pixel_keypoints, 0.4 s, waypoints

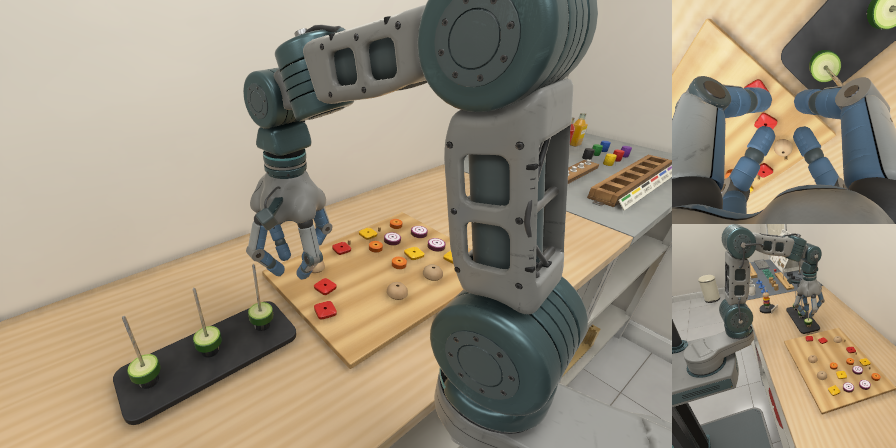R -70 60 623, 1 86 52, -59 -41 70, 38, tips 0 -29 156, 27 0 156, 0 27 155, -27 0 156. Base. Camera 516, -1 -86 -52

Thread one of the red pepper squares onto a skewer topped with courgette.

R486515593494616579482583589t500498501i504500502m500504502r496500502 B500500500
